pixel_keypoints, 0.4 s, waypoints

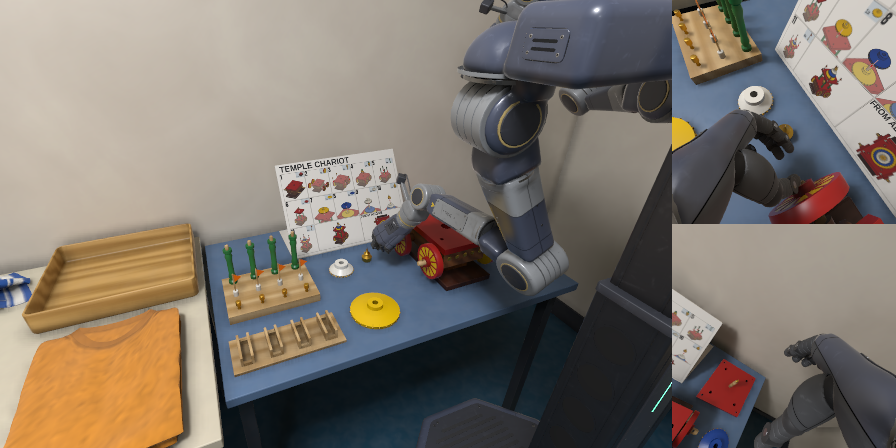R 403 -417 1021, 2 87 49, -35 -46 82, 96, tips 15 -12 123, 21 106 124, 4 106 125, -13 107 122, -28 104 102. L 157 51 1093, 19 42 89, 93 -38 -2, 26, tips 15 -26 124, 24 -67 125, 6 -68 126, -10 -41 66, -22 -39 60. Base. Camera 625, -2 -87 -49

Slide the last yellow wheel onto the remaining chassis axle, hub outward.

R648207499 L554497506565516505548527505t500500500m500499500l500500500 B500500500
